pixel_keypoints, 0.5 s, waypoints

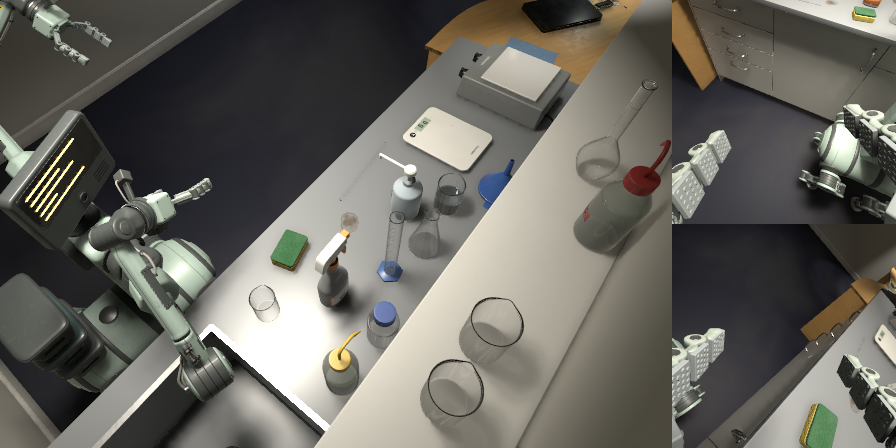R -340 -80 999, 22 -40 89, 93 -18 -31, 116. L -680 -490 1273, 78 52 35, -13 69 -72, 116. Camera 1010, -4 -53 -85

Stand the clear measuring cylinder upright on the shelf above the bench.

R315468485 L220195489
